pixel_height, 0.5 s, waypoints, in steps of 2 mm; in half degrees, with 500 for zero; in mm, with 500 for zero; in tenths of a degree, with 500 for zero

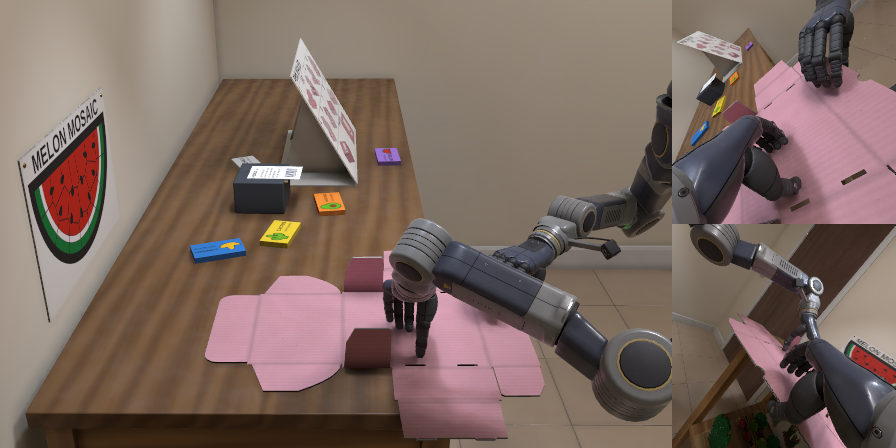R 281 674 1096, -42 81 -41, -57 -59 -57, 53, tips 15 13 124, 21 80 125, 4 80 125, -12 81 122, -27 83 109. L 125 667 1013, 0 100 0, -1 0 -100, 53, tips 16 -12 124, 21 -80 125, 4 -80 125, -12 -81 122, -28 -83 110. Base. Camera 1464, 0 42 91, 100 1 0

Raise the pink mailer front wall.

R498292413507509493490t499502500i500500500r500500500 L417340394500500500498t499497500i500499501m500498500r500500500l500500500 B500500500
